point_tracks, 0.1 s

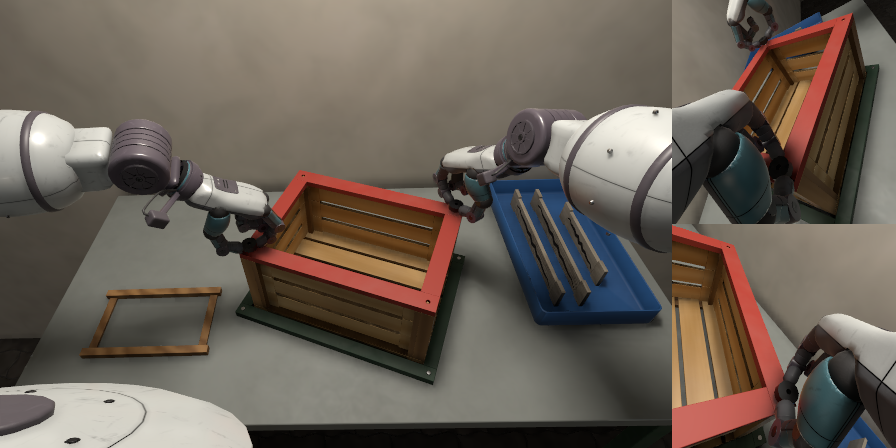R 236 -31 836, 2 71 70, -45 -62 64, 10, tips 23 36 133, 27 77 135, 9 55 79. L -156 42 784, 3 71 71, -93 28 -23, 11, tips 24 -36 133, 26 -77 135, 9 -56 78. Base. Camera 764, -3 -71 -71
0: (467.4, 156.9, 0.752)
1: (460.4, 211.9, 0.827)
2: (450.7, 202.7, 0.846)
3: (0.023, 0.036, 0.133)
4: (0.027, 0.077, 0.135)
5: (0.009, 0.055, 0.079)
10: (237.0, 197.1, 0.700)
11: (241.6, 248.5, 0.781)
12: (257.9, 243.7, 0.788)
13: (0.024, -0.036, 0.133)
14: (0.026, -0.077, 0.135)
15: (0.009, -0.056, 0.078)
base: (0.000, 0.000, 0.000)

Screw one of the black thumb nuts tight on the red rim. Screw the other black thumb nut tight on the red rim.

0: (466.9, 157.5, 0.752)
1: (457.8, 211.0, 0.829)
2: (453.2, 204.4, 0.843)
3: (0.025, 0.044, 0.130)
4: (0.028, 0.068, 0.131)
5: (0.009, 0.056, 0.079)
10: (237.5, 196.5, 0.701)
11: (245.2, 246.5, 0.784)
12: (256.1, 244.9, 0.786)
13: (0.025, -0.044, 0.130)
14: (0.028, -0.067, 0.130)
